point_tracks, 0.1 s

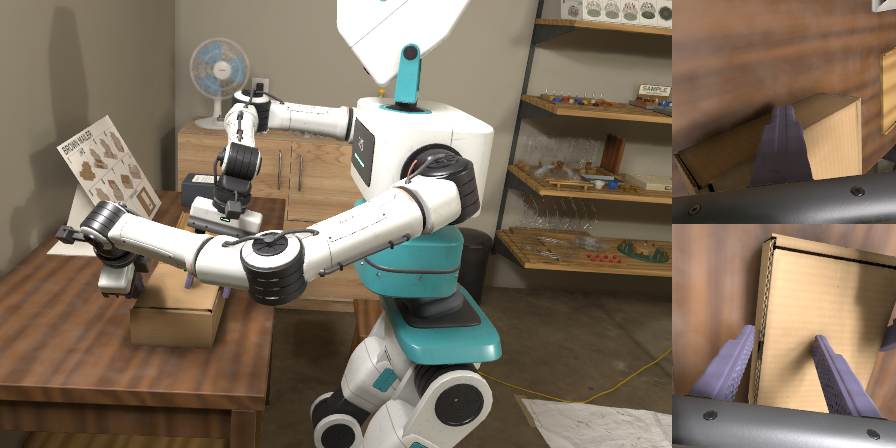R -248 120 1164, -30 90 31, -95 -27 -13, 62. L -384 131 1159, -9 50 86, 3 -86 51, 0. Base. Camera 604, 9 -94 -33
0: (222.0, 229.3, 1.127)
1: (228.1, 290.1, 1.169)
2: (186.5, 279.4, 1.158)
10: (124.1, 263.3, 1.056)
11: (138.1, 286.0, 1.164)
12: (136.1, 295.5, 1.154)
base: (0.000, 0.000, 0.000)

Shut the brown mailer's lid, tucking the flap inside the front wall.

0: (222.0, 232.7, 1.129)
1: (228.5, 293.2, 1.172)
2: (187.0, 282.8, 1.161)
10: (124.0, 263.3, 1.056)
11: (137.9, 286.0, 1.164)
12: (135.9, 295.5, 1.154)
